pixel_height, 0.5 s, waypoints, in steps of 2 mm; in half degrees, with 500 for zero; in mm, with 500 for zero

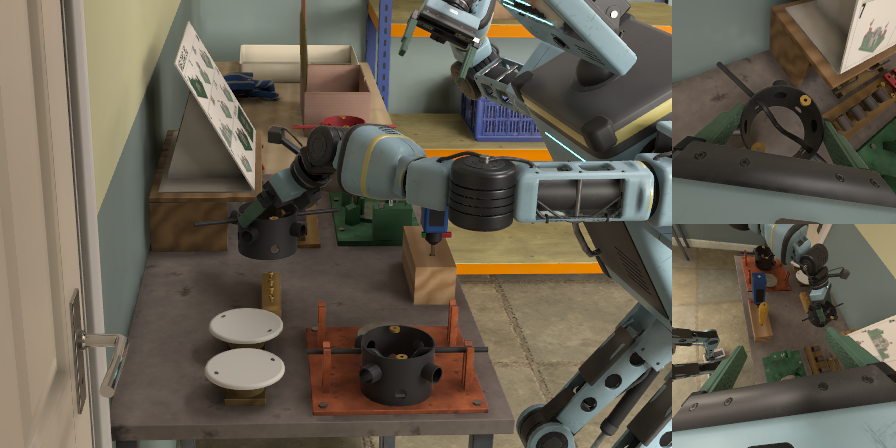R 191 460 2009, -31 64 -70, -92 -40 4, 110. L -107 686 1804, -55 71 43, 62 1 79, 106. Camera 1630, 1 37 93, 100 -2 0

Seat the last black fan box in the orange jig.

R433061585500500500500 L326229483501521501487
